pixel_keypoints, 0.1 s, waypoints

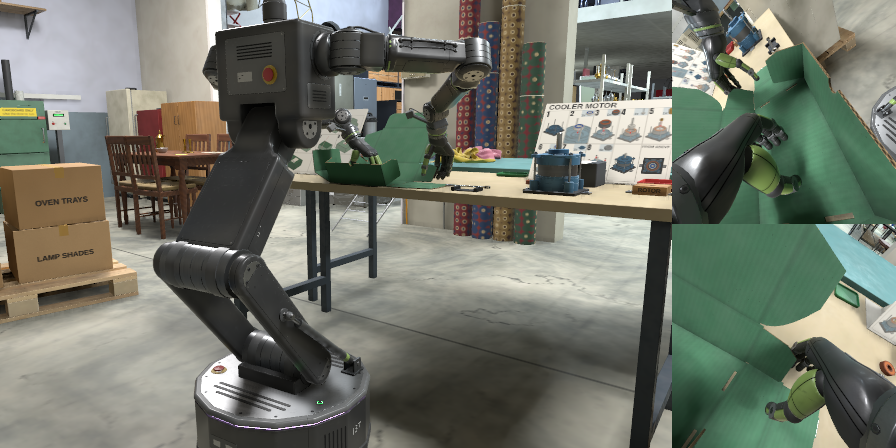R 315 -169 1740, -26 95 17, 63 3 78, 65, tips 15 7 124, 21 87 125, 4 87 125, -12 88 122, -28 89 109. L 98 -167 1835, -3 98 22, -85 -14 51, 57, tips 15 -11 125, 22 -83 126, 4 -82 125, -13 -83 122, -28 -85 109. Base. Camera 968, -1 -98 -18

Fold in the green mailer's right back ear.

R599367481580419485594421490t500500500i500500500m500500500r500500500l500500500 L528385500515433503536437500t500500500i499490500m500499500r500500500 B500500500
